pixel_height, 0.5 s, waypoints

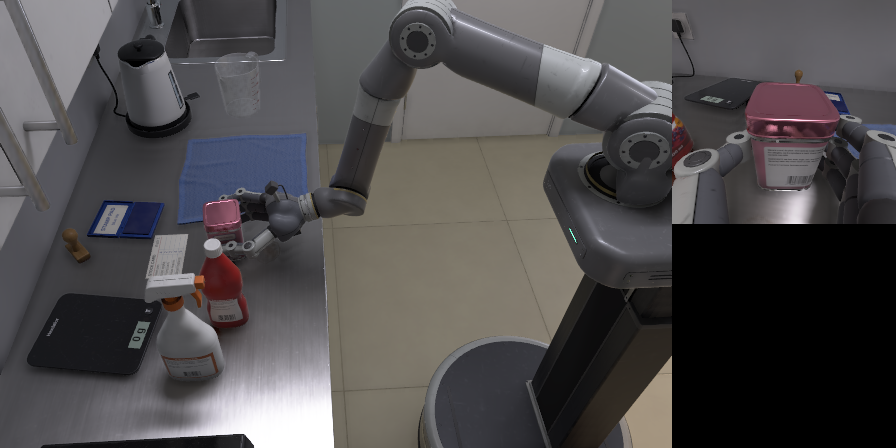R -243 902 841, -95 26 -16, -16 0 99, 69, tips 0 -44 176, 30 56 178, 0 48 178, -30 48 178. Camera 963, 0 72 69, 100 1 0

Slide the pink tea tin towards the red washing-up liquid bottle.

R231245052500501500485t500512498i500500500m500491499r500493500
